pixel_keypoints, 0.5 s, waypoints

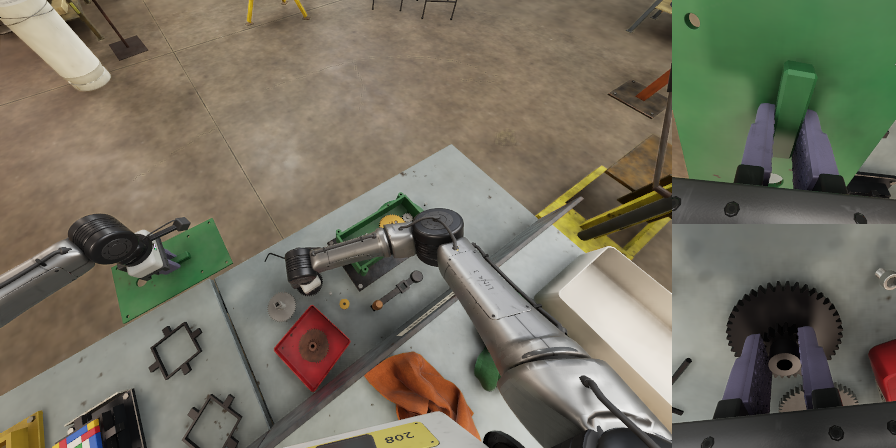R -88 179 713, 0 43 90, 55 76 -36, 24. L -427 101 570, 0 43 90, 54 76 -36, 18. Base. Camera 753, 0 -43 -90

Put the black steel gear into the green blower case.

R466567479469576476472585488 L293535496333563503331553492 B500500500
